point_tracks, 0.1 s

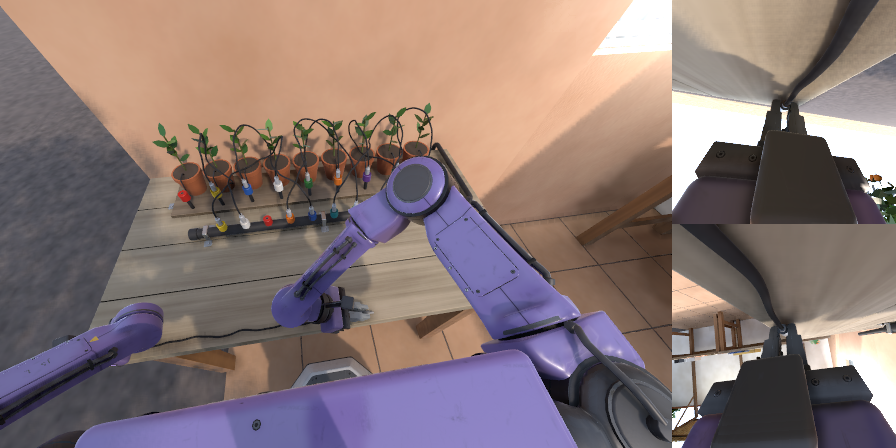R 68 228 621, 76 30 58, -12 -81 57, 12. L -548 299 571, -76 46 46, 14 81 -57, 12. Base. Camera 658, 0 -57 -82
0: (324.7, 307.3, 0.552)
1: (362.4, 318.2, 0.612)
2: (360.1, 305.4, 0.630)
10: (121.6, 337.2, 0.516)
11: (100.8, 357.1, 0.562)
12: (106.2, 342.0, 0.581)
base: (0.000, 0.000, 0.000)

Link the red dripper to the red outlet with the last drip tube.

0: (323.6, 305.8, 0.547)
1: (361.3, 314.6, 0.610)
2: (359.9, 306.6, 0.622)
10: (119.9, 336.2, 0.512)
11: (100.6, 353.4, 0.561)
12: (103.9, 343.9, 0.573)
